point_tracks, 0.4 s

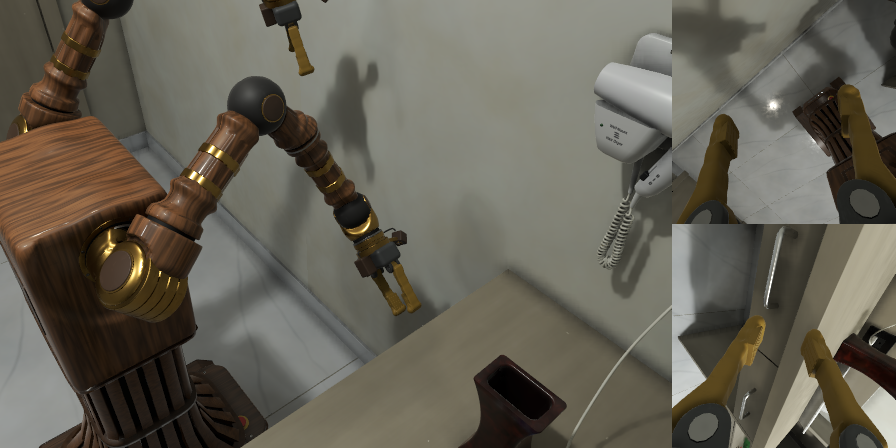R 133 156 1133, 48 88 0, 42 -23 -88, 39. L -72 -339 1186, 25 70 67, 23 63 -74, 100. Camera 996, 0 -76 -65
0: (373.5, 249.6, 1.133)
1: (395.7, 305.5, 1.159)
2: (411.8, 302.2, 1.108)
10: (281.2, -1.4, 1.106)
11: (305.1, 68.3, 1.141)
12: (294.1, 43.6, 1.231)

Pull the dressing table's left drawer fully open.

0: (390.7, 284.1, 1.203)
1: (420.3, 335.8, 1.206)
2: (432.1, 329.3, 1.160)
10: (281.4, -1.3, 1.105)
11: (305.1, 68.4, 1.141)
12: (294.3, 43.4, 1.230)
